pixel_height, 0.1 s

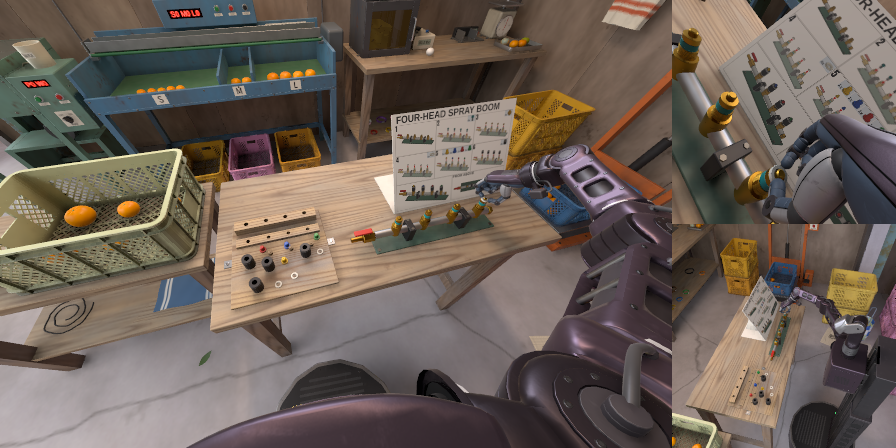R 434 474 459, 0 100 0, -61 0 79, 6, tips 15 25 91, 15 51 92, 6 37 57, -8 35 50, -18 34 46. Base. Head -9 52. Camera 568, 0 79 61, 100 0 0

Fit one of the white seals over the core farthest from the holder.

R484198094500499500498t500500500i500498500m500500500r500500500l500500500 B500500500
